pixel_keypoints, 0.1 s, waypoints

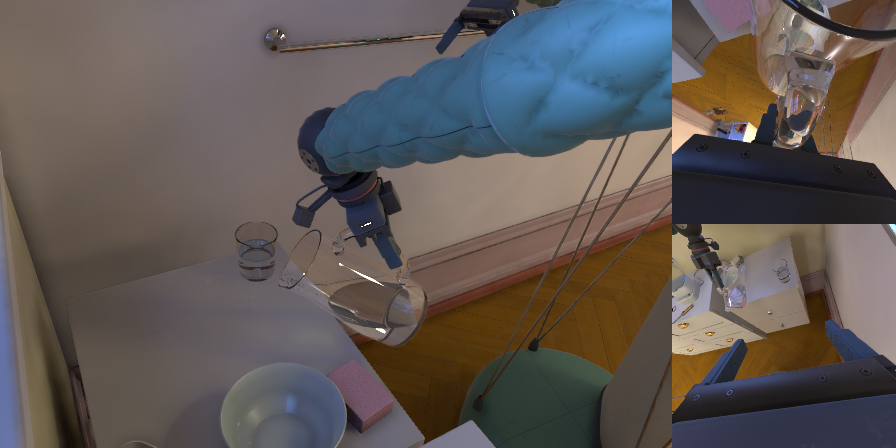R 263 -364 1091, -62 79 -6, -54 -37 76, 110. L 85 45 785, 43 72 54, -2 -58 81, 21. Camera 684, 8 -82 -57

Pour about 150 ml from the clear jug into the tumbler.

R658175501647246501603235501 L539510381575580397580595418
